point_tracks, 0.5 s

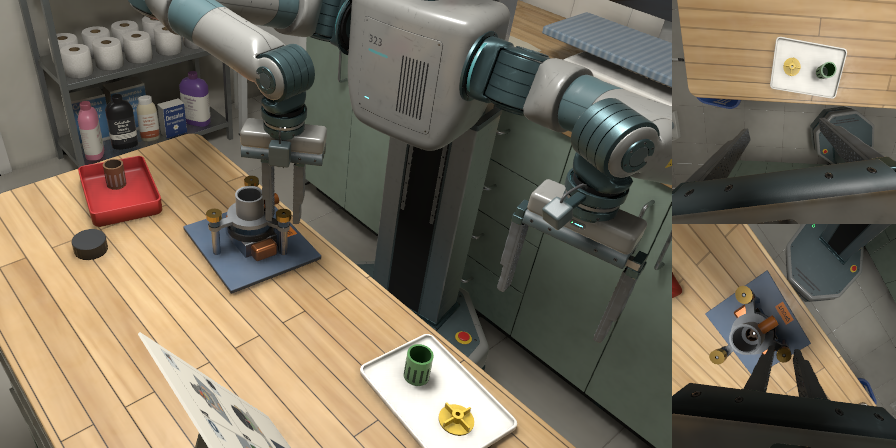R -89 -19 1112, -5 78 62, 99 12 -6, 35. L 291 108 876, -6 78 62, -78 -43 47, 128. Camera 777, 5 -79 -62
0: (282.9, 152.3, 1.038)
1: (266.9, 210.2, 1.114)
2: (298.4, 214.0, 1.110)
10: (577.0, 234.6, 0.802)
11: (502.1, 278.0, 0.911)
12: (604.6, 331.2, 0.842)

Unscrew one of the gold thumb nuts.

0: (282.9, 152.3, 1.038)
1: (280.4, 208.8, 1.119)
2: (285.1, 215.3, 1.105)
10: (576.9, 234.6, 0.802)
11: (502.0, 278.0, 0.911)
12: (604.5, 331.2, 0.842)
